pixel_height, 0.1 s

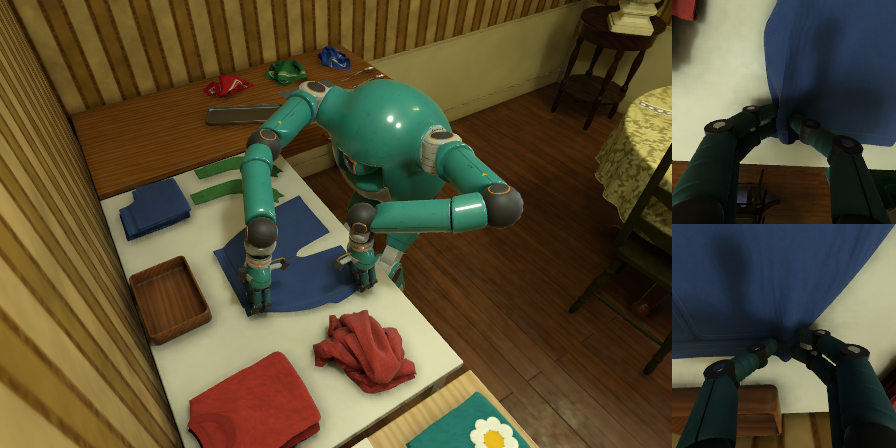R -218 938 654, -19 97 -13, 53 -1 -85, 15, tips 0 -16 145, 12 19 146, -12 14 147. L 56 941 726, 0 100 0, -53 0 85, 13, tips 0 15 145, 12 -15 146, -12 -15 146. Base. Camera 958, 0 71 71, 100 1 0

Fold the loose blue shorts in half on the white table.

R252302017501500500492t500505500i500497500m500495500 L358280015500500500487t500496500i500504500m500503500 B500500500
